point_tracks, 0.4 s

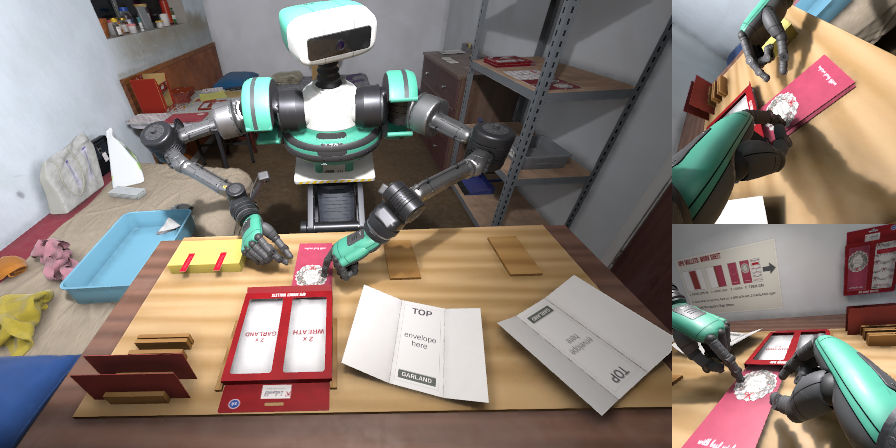R -119 78 719, 75 65 9, -15 31 -94, 9, tips 15 30 125, 15 64 125, 7 44 74, -10 40 66, -22 39 59. L 33 118 689, 6 83 55, 100 -5 -3, 0, tips 33 -78 95, 28 -107 122, 5 -40 64, -10 -37 59, -22 -38 54. Base. Camera 542, -5 -80 -60
0: (245.2, 223.2, 0.708)
1: (286.7, 253.7, 0.733)
2: (282.9, 258.7, 0.705)
3: (0.015, 0.030, 0.125)
4: (0.015, 0.064, 0.125)
5: (0.007, 0.044, 0.074)
6: (-0.010, 0.040, 0.066)
7: (-0.022, 0.039, 0.059)
10: (347.5, 232.1, 0.623)
11: (354.2, 275.1, 0.688)
12: (345.3, 275.6, 0.689)
13: (0.033, -0.078, 0.095)
14: (0.028, -0.107, 0.122)
15: (0.005, -0.040, 0.064)
16: (-0.010, -0.037, 0.059)
17: (-0.022, -0.038, 0.054)
base: (0.000, 0.000, 0.000)

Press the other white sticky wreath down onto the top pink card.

0: (234.4, 211.3, 0.659)
1: (272.8, 248.2, 0.707)
2: (267.7, 256.1, 0.675)
3: (0.015, 0.026, 0.125)
4: (0.014, 0.068, 0.125)
7: (-0.021, 0.039, 0.059)
10: (338.9, 226.4, 0.617)
11: (348.1, 270.3, 0.682)
12: (339.2, 270.9, 0.683)
14: (0.028, -0.104, 0.123)
16: (-0.010, -0.038, 0.059)
